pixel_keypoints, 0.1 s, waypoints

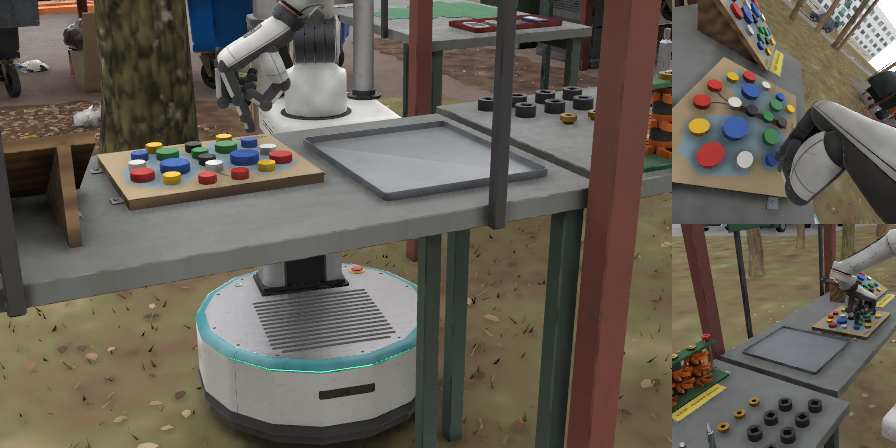R -159 -186 1703, 2 94 35, -99 6 -12, 0, tips 30 62 114, 25 66 176, 9 62 106, -14 57 94, -31 55 85. Camera 483, -1 -94 -35

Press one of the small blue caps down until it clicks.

R411250500420348500409347500t501501501i499502501m501500500r500500500l500500500
